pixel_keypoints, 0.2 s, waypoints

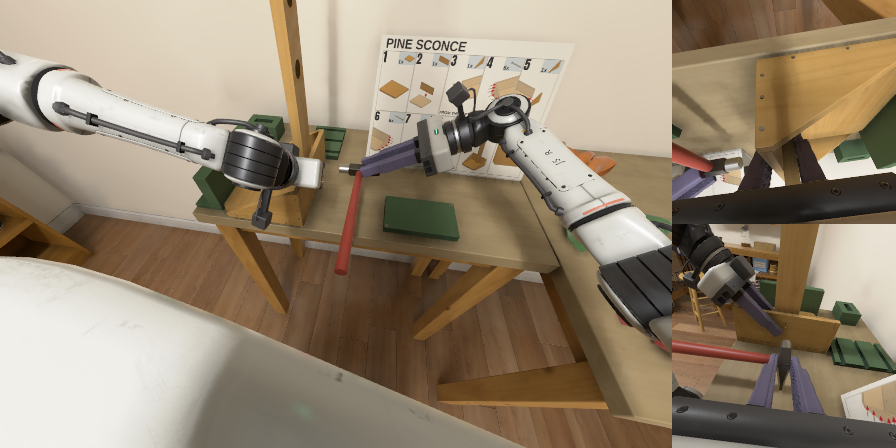R 71 -130 513, -86 19 48, 16 -77 61, 21. L -71 -110 536, 12 -12 99, -98 -14 11, 29. Base. Head 20 52. Camera 413, 0 -62 -79

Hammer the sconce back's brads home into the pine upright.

R562380493508413507510405483 L451422504464430500472431506 B500500499 E499500
